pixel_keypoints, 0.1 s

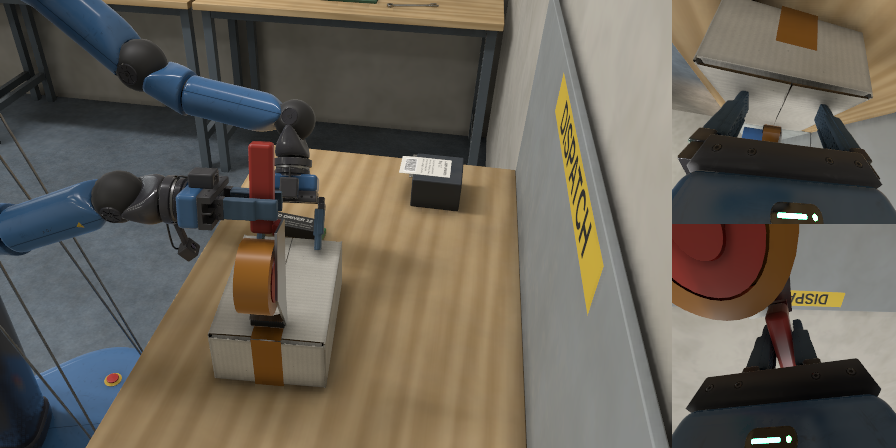R -91 -26 899, 99 6 -9, 11 -38 92, 26. L -85 33 1158, -4 100 -3, 100 4 -6, 93. Base. Camera 837, 0 -81 -59

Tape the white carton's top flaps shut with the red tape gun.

R354465502435475516437468489 L455422498484523498420519498 B500500500
